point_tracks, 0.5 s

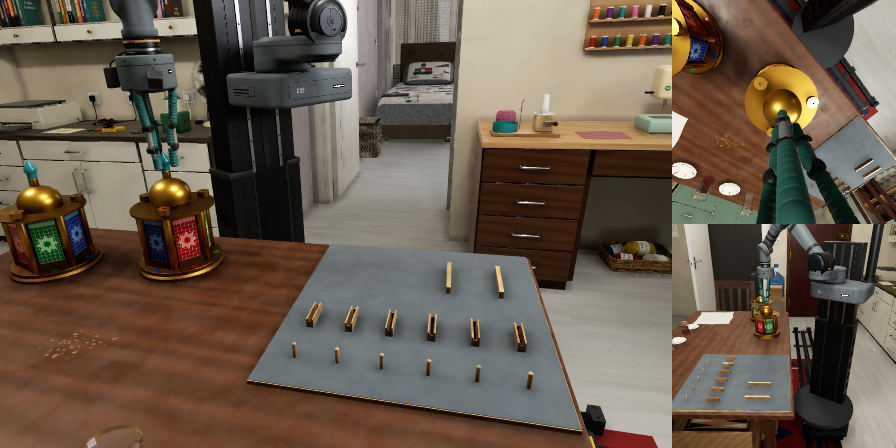R -344 -126 889, 4 93 37, 31 -36 88, 22. Base. Camera 430, -4 -93 -37
0: (151.3, 97.9, 0.845)
1: (155.9, 162.5, 0.871)
2: (169.6, 157.5, 0.908)
base: (0.000, 0.000, 0.000)

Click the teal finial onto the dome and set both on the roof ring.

0: (152.7, 103.6, 0.850)
1: (153.9, 169.0, 0.867)
2: (174.0, 161.3, 0.921)
